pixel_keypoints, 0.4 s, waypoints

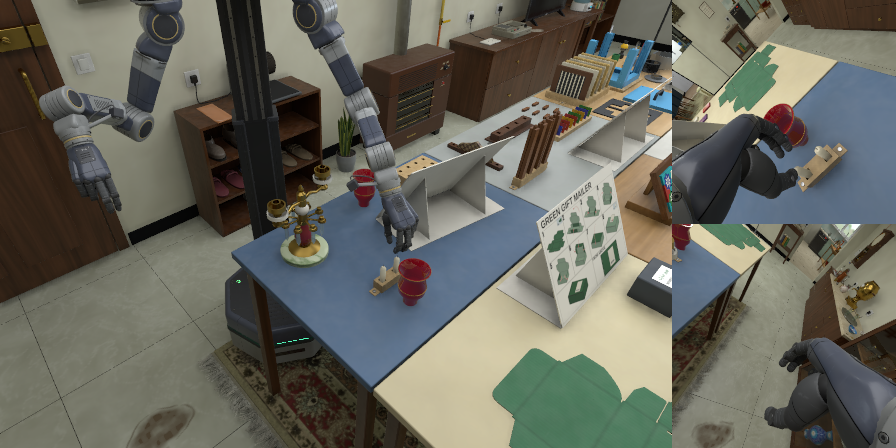R -546 -59 1051, 1 79 62, 56 51 -66, 60, tips 15 9 124, 24 84 125, 6 84 125, -10 40 66, -21 39 59. L 157 54 1177, 0 78 63, -49 -55 68, 23, tips 15 -28 124, 24 -67 125, 6 -65 125, -10 -40 66, -21 -39 59. Base. Camera 917, 0 -78 -63

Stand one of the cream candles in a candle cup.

R258397500272450502279475498t499500500i500500500m500501500r500500500l501500499 L565484518555528518567544515t500501501i500500500m500498500r500500501l500500500 B500500500
